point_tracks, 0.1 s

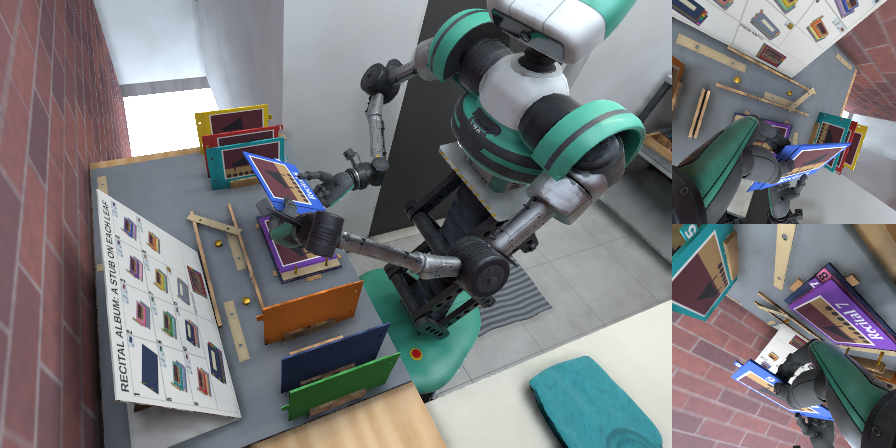R -88 -108 1023, -68 -19 -71, -57 74 36, 0, tips 16 39 124, 22 52 125, 9 52 125, -10 41 57, -21 41 52. L -107 -40 876, -9 -62 78, 56 -68 -48, 3, tips 16 -38 125, 24 -56 125, 7 -55 125, -10 -43 56, -22 -42 51. Base. Camera 868, 11 -66 -74
0: (332.8, 190.8, 1.108)
1: (301.4, 175.8, 1.020)
2: (297.0, 182.1, 1.027)
3: (0.016, 0.039, 0.124)
4: (0.022, 0.052, 0.125)
5: (0.009, 0.052, 0.125)
6: (-0.010, 0.041, 0.057)
7: (-0.021, 0.041, 0.052)
10: (283.9, 241.7, 0.782)
11: (286.9, 200.4, 0.870)
12: (281.5, 207.9, 0.881)
13: (0.016, -0.038, 0.125)
14: (0.024, -0.056, 0.125)
15: (0.007, -0.055, 0.125)
16: (-0.010, -0.043, 0.056)
17: (-0.022, -0.042, 0.051)
base: (0.000, 0.000, 0.000)

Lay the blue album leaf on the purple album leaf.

0: (332.8, 190.7, 1.108)
1: (301.5, 175.6, 1.019)
2: (297.0, 182.0, 1.027)
3: (0.018, 0.062, 0.114)
4: (0.021, 0.043, 0.120)
5: (0.005, 0.040, 0.118)
7: (-0.021, 0.041, 0.051)
10: (283.9, 241.7, 0.782)
11: (287.6, 199.6, 0.869)
12: (280.9, 208.8, 0.882)
13: (0.016, -0.035, 0.125)
14: (0.024, -0.060, 0.125)
15: (0.007, -0.060, 0.125)
17: (-0.021, -0.041, 0.052)
